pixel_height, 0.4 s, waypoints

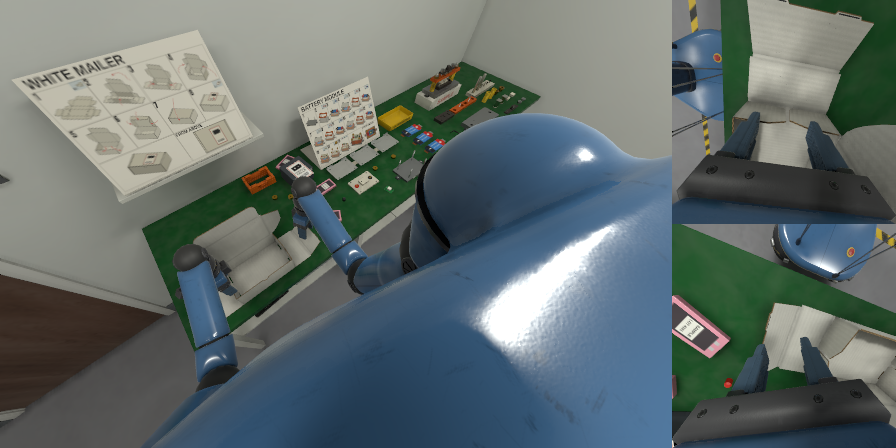R -116 759 420, -8 99 -11, -36 -14 -92, 46. L -377 773 219, 1 100 -1, -63 2 77, 65. Base. Camera 852, 0 86 51, 100 0 0

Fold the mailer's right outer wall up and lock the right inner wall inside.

R316220067495550500500 L227283074500500499501 B500500500
